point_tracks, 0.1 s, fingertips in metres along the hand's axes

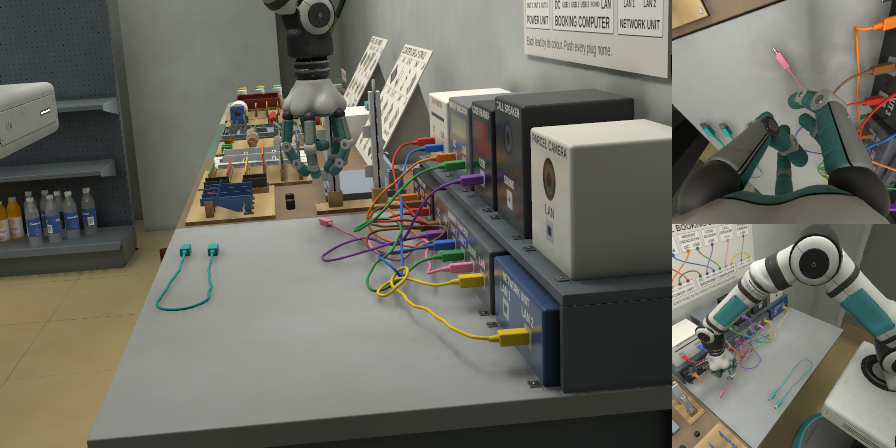R -29 -98 1573, 6 97 23, 43 18 -88, 40, tips 0 28 100, 21 -7 147, 16 23 147, -16 23 147, -21 -7 147. Base. Camera 379, -7 -97 -23
0: (312.9, 94.8, 1.545)
1: (310.5, 163.3, 1.600)
2: (325.3, 167.9, 1.547)
3 thumb: (0.000, 0.028, 0.100)
4 index: (0.021, -0.007, 0.147)
5 middle: (0.016, 0.023, 0.147)
6 ring: (-0.016, 0.023, 0.147)
7 little: (-0.021, -0.007, 0.147)
base: (0.000, 0.000, 0.000)

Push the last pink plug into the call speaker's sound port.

0: (325.4, 115.2, 1.554)
1: (322.8, 182.8, 1.608)
2: (337.9, 187.9, 1.555)
5 middle: (0.017, 0.023, 0.148)
6 ring: (-0.016, 0.022, 0.148)
